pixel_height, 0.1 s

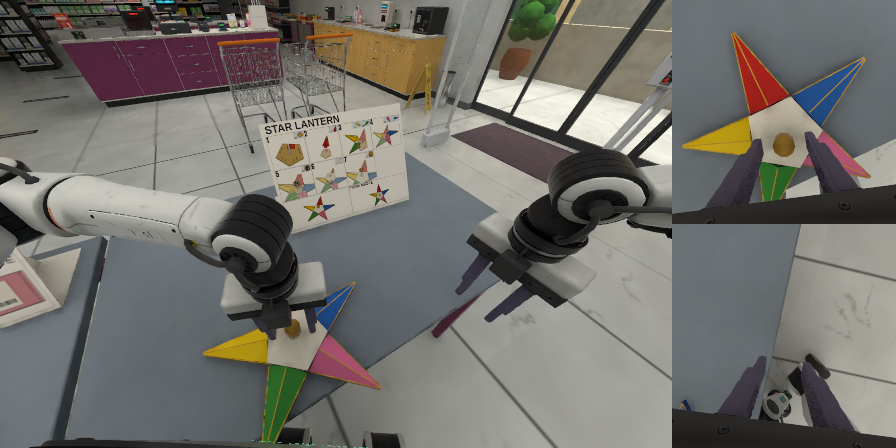R 263 397 188, 0 100 0, 54 0 -84, 50. L -80 425 149, 0 100 0, 99 0 16, 60. Base. Camera 495, 0 72 70, 100 0 0

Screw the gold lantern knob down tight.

R476300097 L291326073500501500500 B500500500
